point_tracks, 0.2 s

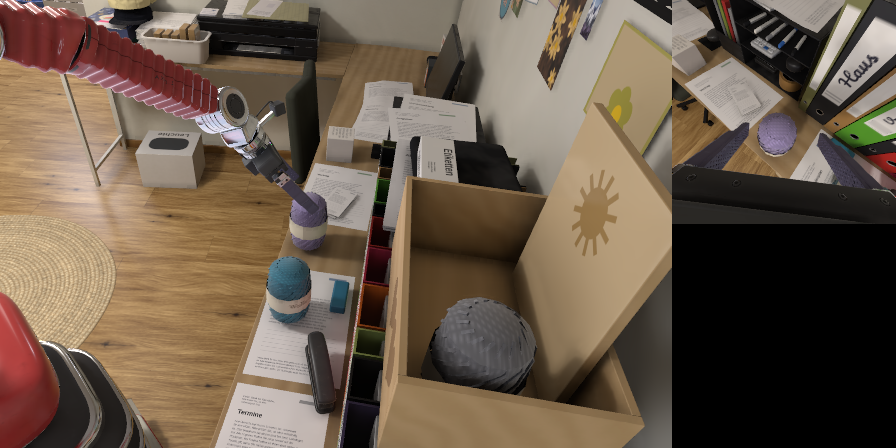R -79 -75 1026, 50 50 71, 39 60 -70, 122. Camera 781, 7 -77 -64
0: (269.3, 158.9, 0.941)
1: (290.7, 174.1, 1.076)
2: (311.8, 208.1, 0.977)

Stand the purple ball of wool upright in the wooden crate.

0: (267.7, 166.0, 0.955)
1: (286.5, 180.2, 1.090)
2: (309.8, 212.0, 0.999)
